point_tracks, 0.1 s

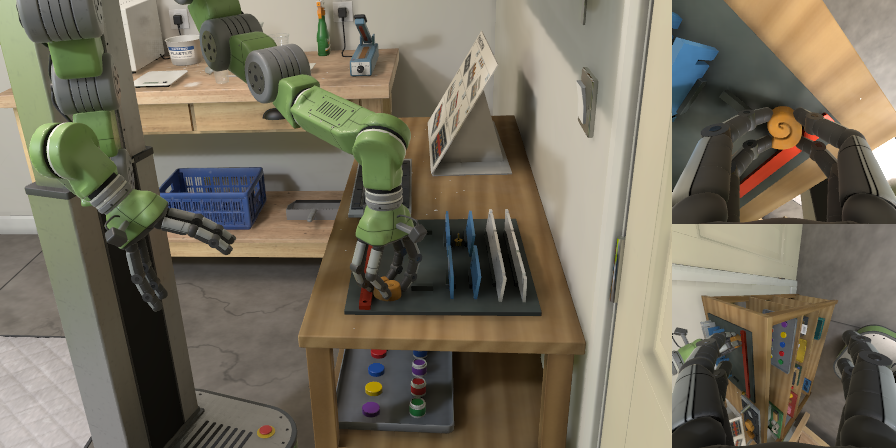R -223 71 1096, 65 70 30, -76 59 27, 126, tips 18 -74 147, 18 74 147, -18 74 147, -18 -74 147. L 87 103 1216, 6 91 42, -80 30 -51, 21, tips 19 17 145, 18 -20 145, -18 -20 145, -18 22 146. Base. Camera 640, -6 -90 -42
0: (132.2, 214.4, 1.060)
1: (224.0, 241.3, 1.077)
2: (156.7, 296.2, 1.115)
3: (0.018, -0.074, 0.147)
4: (0.018, 0.074, 0.147)
5: (-0.018, 0.074, 0.147)
6: (-0.018, -0.074, 0.147)
10: (383.8, 219.2, 1.166)
11: (377.0, 287.4, 1.205)
12: (395.5, 279.2, 1.227)
13: (0.019, 0.017, 0.145)
14: (0.018, -0.020, 0.145)
15: (-0.018, -0.020, 0.145)
16: (-0.018, 0.022, 0.146)
base: (0.000, 0.000, 0.000)

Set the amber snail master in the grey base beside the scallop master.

0: (132.2, 214.2, 1.060)
1: (224.0, 241.2, 1.077)
2: (156.6, 296.0, 1.116)
10: (383.8, 213.7, 1.161)
11: (380.4, 280.7, 1.205)
12: (392.1, 275.6, 1.218)
13: (0.019, 0.004, 0.140)
14: (0.018, 0.003, 0.136)
15: (-0.018, 0.003, 0.136)
16: (-0.018, -0.002, 0.137)
